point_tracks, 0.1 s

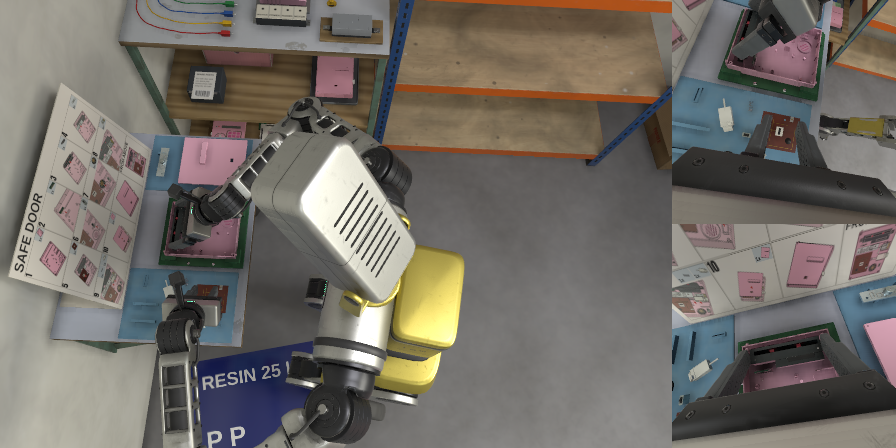R -377 1 1220, -70 23 67, 3 -94 35, 97. L -293 151 1140, 0 -27 96, 100 5 1, 34. Base. Camera 1204, 3 -35 -94
0: (203.7, 211.1, 1.139)
1: (173.5, 246.7, 1.199)
2: (180.4, 200.8, 1.240)
10: (188.6, 314.4, 1.025)
11: (215.6, 291.3, 1.141)
12: (191.5, 290.2, 1.140)
base: (0.000, 0.000, 0.000)

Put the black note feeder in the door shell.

0: (205.7, 211.2, 1.141)
1: (175.7, 244.5, 1.203)
2: (181.8, 202.5, 1.240)
10: (188.6, 314.3, 1.025)
11: (215.6, 291.2, 1.141)
12: (191.5, 290.1, 1.140)
